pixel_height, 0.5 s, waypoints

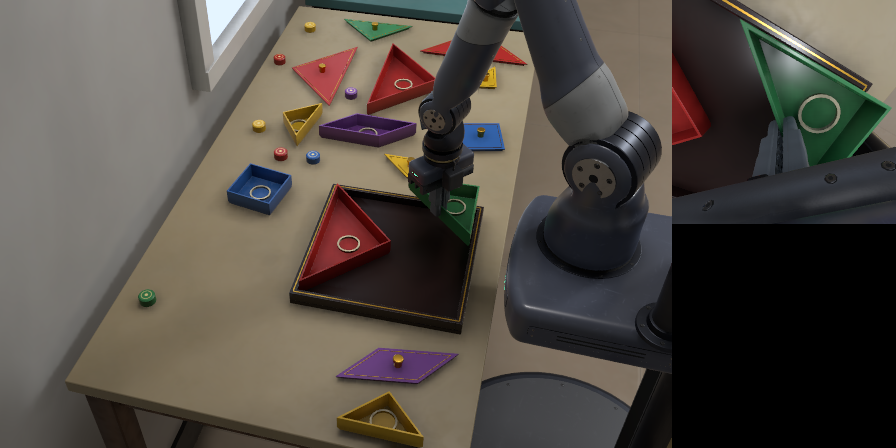R 172 993 1098, 3 100 1, 86 -3 51, 3. Base. Camera 1075, -1 68 73, 100 2 0

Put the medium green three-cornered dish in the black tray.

R436217054500501501497 B500500500
